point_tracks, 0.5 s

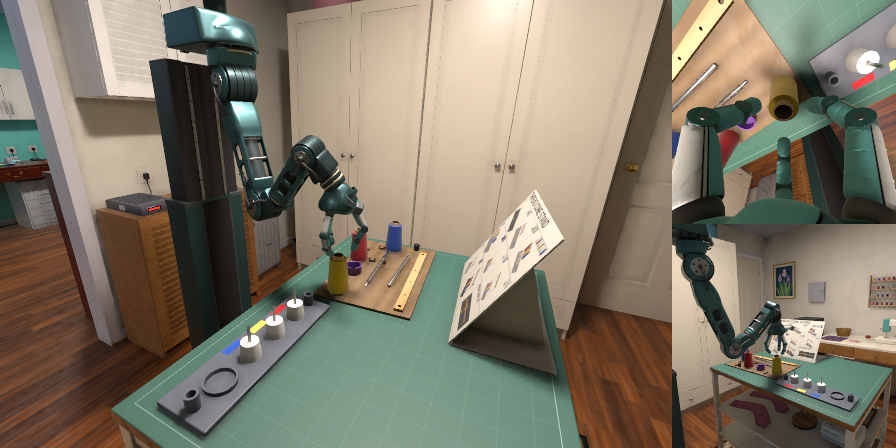R 7 55 798, 0 95 32, -100 -2 4, 62, tips 0 -39 152, 34 19 152, -34 20 152. Base. Camera 452, 0 -95 -32
0: (337.9, 198.6, 0.760)
1: (353.7, 244.7, 0.797)
2: (321.6, 244.1, 0.800)
3: (0.000, -0.039, 0.152)
4: (0.034, 0.019, 0.152)
5: (-0.034, 0.020, 0.152)
base: (0.000, 0.000, 0.000)

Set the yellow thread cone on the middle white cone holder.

0: (337.9, 207.3, 0.768)
1: (353.5, 252.6, 0.805)
2: (321.7, 251.9, 0.808)
4: (0.034, 0.020, 0.152)
